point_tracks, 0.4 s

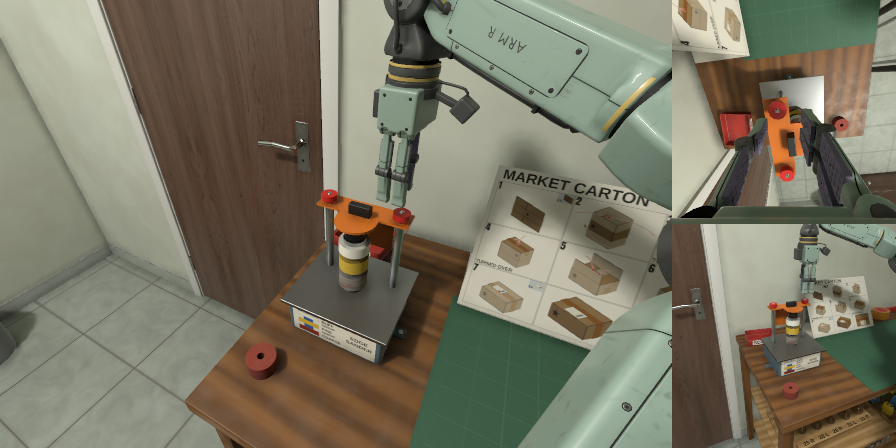R 97 -60 493, 0 81 58, -57 48 -67, 42. Base. Head 22 35. Camera 545, 0 -82 -58
0: (408.7, 103.9, 0.424)
1: (406.8, 176.6, 0.514)
2: (389.3, 192.5, 0.473)
base: (0.000, 0.000, 0.000)
head: (0.379, 0.618)

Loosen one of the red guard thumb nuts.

0: (412.6, 132.3, 0.450)
1: (410.1, 196.7, 0.541)
2: (393.8, 213.4, 0.500)
head: (0.377, 0.618)
